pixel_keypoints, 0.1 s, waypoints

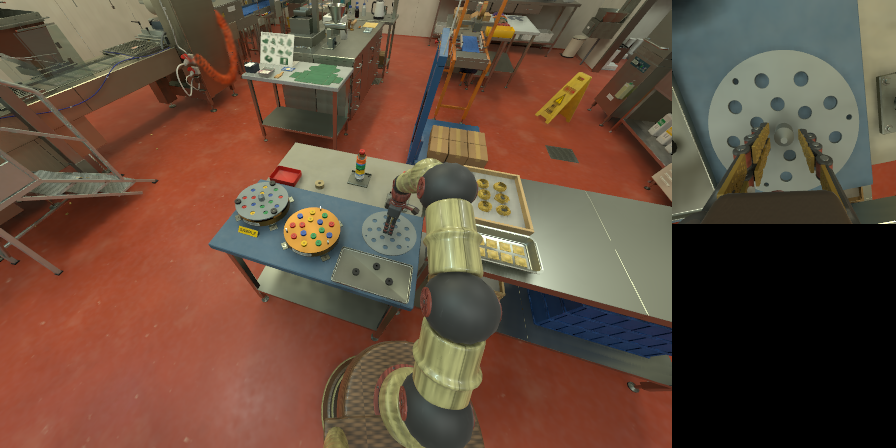R 264 15 1090, 0 61 79, 48 -70 53, 46. Camera 1765, 0 -61 -79

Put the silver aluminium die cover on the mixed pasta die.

R558482509549512509555498509
